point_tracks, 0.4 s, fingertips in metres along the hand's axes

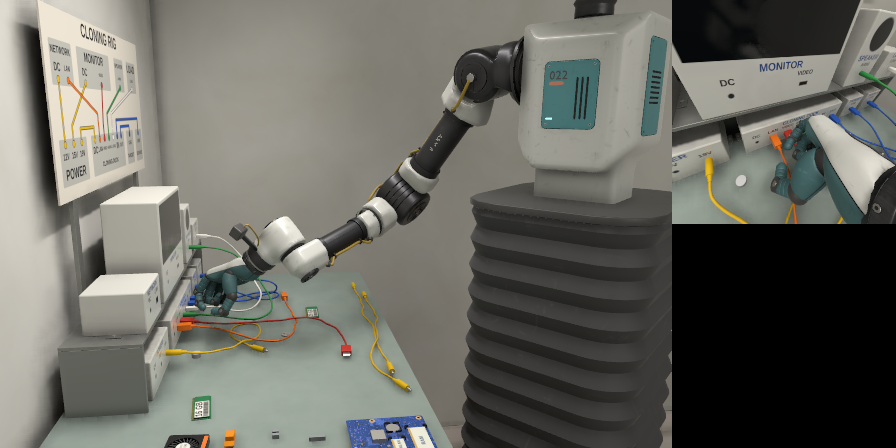R -264 187 1100, -33 92 -19, -78 -16 60, 11, tips 17 28 106, 17 66 108, 6 44 74, -10 41 66, -21 39 59. Base. Camera 470, 0 -98 -21
0: (228.1, 259.3, 1.123)
1: (211.2, 316.1, 1.091)
2: (201.4, 312.1, 1.109)
3 thumb: (0.017, 0.028, 0.106)
4 index: (0.017, 0.066, 0.108)
5 middle: (0.006, 0.044, 0.074)
6 ring: (-0.010, 0.041, 0.066)
7 little: (-0.021, 0.039, 0.059)
base: (0.000, 0.000, 0.000)

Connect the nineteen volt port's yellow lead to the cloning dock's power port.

0: (222.5, 259.1, 1.127)
1: (219.7, 316.7, 1.087)
2: (205.3, 315.5, 1.092)
3 thumb: (0.018, 0.028, 0.106)
7 little: (-0.021, 0.039, 0.060)
base: (0.000, 0.000, -0.001)
